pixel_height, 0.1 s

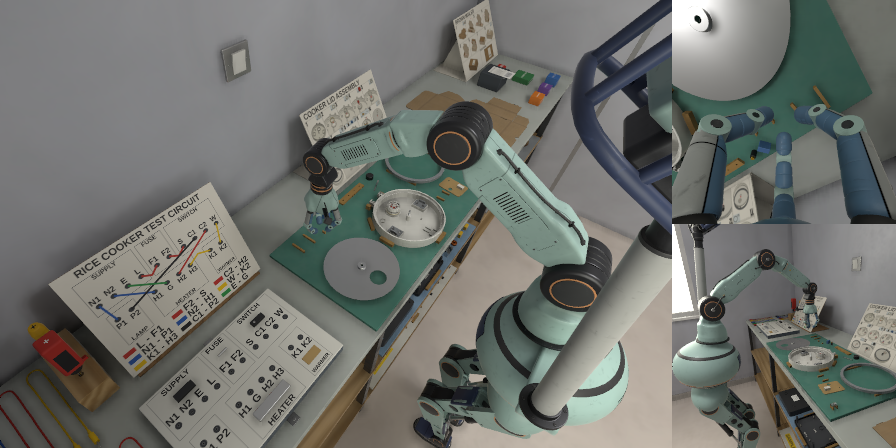R -13 849 759, 0 100 -1, -95 0 30, 26, tips 0 -21 146, 18 11 147, -18 10 146. Base. Camera 967, 3 74 67, 100 -4 0

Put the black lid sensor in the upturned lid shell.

R320225117500500500499t500500500i500500499m500500500 B501469500
